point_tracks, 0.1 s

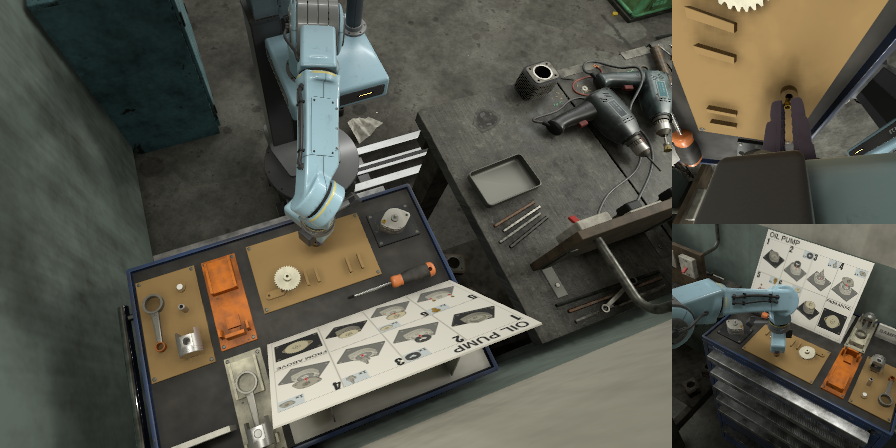R -40 33 905, -3 41 91, -76 -61 24, 7. Base. Camera 874, 3 -41 -91
0: (316.8, 215.0, 0.795)
1: (321.8, 241.8, 0.901)
2: (312.5, 234.1, 0.908)
base: (0.000, 0.000, 0.000)

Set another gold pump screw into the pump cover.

0: (321.4, 207.4, 0.770)
1: (324.7, 234.8, 0.877)
2: (317.6, 229.2, 0.882)
